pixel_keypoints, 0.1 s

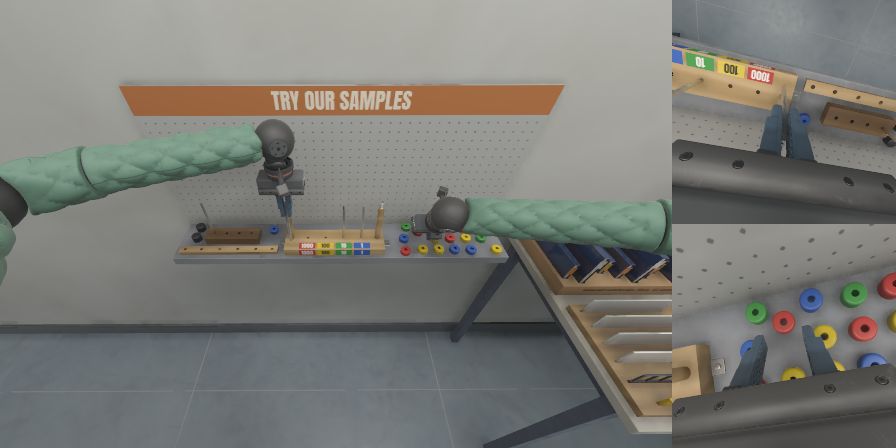R 272 18 860, 0 19 98, 100 0 0, 42. L -135 -34 745, 0 72 70, -100 0 -1, 7. Base. Head 0 44. Camera 663, 0 -72 -70

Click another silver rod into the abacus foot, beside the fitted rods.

R599496501 L467423519467478517474478517 B500500500 E501500
